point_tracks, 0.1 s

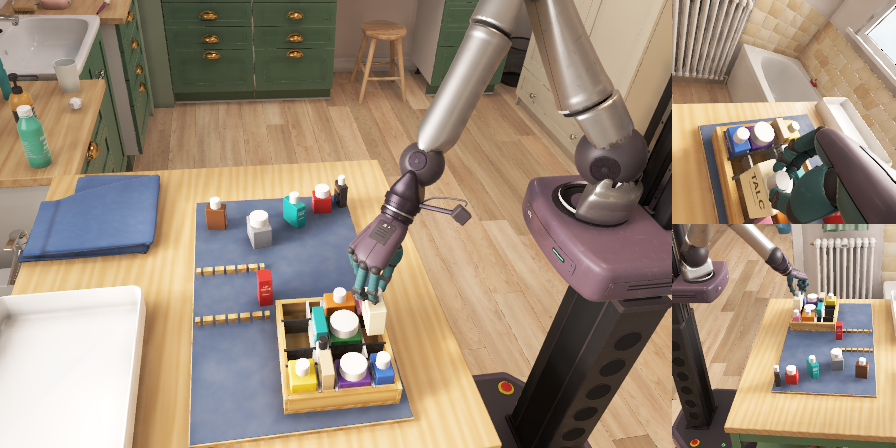R 72 118 1000, -6 78 63, -64 45 -62, 16, tips 15 32 124, 24 63 125, 6 63 125, -11 43 56, -22 42 51. Base. Camera 872, 6 -78 -63
0: (383.0, 238.1, 0.925)
1: (381.5, 284.4, 1.012)
2: (369.5, 295.1, 0.989)
3: (0.015, 0.032, 0.124)
4: (0.024, 0.063, 0.125)
5: (0.006, 0.063, 0.125)
6: (-0.011, 0.043, 0.056)
7: (-0.022, 0.042, 0.051)
base: (0.000, 0.000, 0.000)

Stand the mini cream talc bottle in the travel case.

0: (382.4, 243.1, 0.932)
1: (378.4, 290.8, 1.014)
2: (371.3, 297.1, 1.000)
3: (0.016, 0.048, 0.119)
4: (0.023, 0.055, 0.123)
5: (0.006, 0.054, 0.121)
6: (-0.011, 0.044, 0.055)
7: (-0.021, 0.042, 0.052)
